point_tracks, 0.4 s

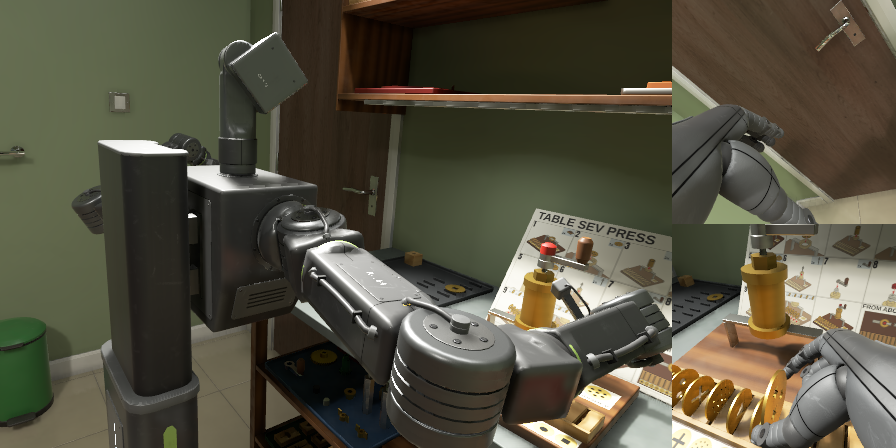R 325 202 705, -50 59 64, 73 -10 67, 34, tips 13 7 105, 12 68 105, 6 38 53, -9 36 47, -18 35 42. L -351 -114 1415, 11 85 52, -46 51 -73, 81, tips 13 10 103, 18 -89 104, 3 -90 105, -11 -90 102, -24 -88 86. Base. Camera 1304, 6 -97 -24
0: (609.1, 316.9, 0.629)
1: (534.0, 356.9, 0.687)
2: (548.5, 346.8, 0.723)
3: (0.013, 0.007, 0.105)
4: (0.012, 0.068, 0.105)
5: (0.006, 0.038, 0.053)
6: (-0.009, 0.036, 0.047)
7: (-0.018, 0.035, 0.042)
10: (214.6, 151.4, 1.353)
11: (213.4, 194.1, 1.379)
12: (233.8, 179.9, 1.452)
13: (0.013, 0.010, 0.103)
14: (0.018, -0.089, 0.104)
15: (0.003, -0.090, 0.105)
16: (-0.011, -0.090, 0.102)
17: (-0.024, -0.088, 0.086)
base: (0.000, 0.000, 0.000)

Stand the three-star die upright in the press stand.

0: (615.0, 342.6, 0.631)
1: (540.1, 374.5, 0.699)
2: (550.9, 366.5, 0.724)
3: (0.014, 0.020, 0.104)
4: (0.013, 0.057, 0.103)
10: (214.6, 151.5, 1.353)
11: (213.4, 194.2, 1.379)
12: (233.8, 180.0, 1.452)
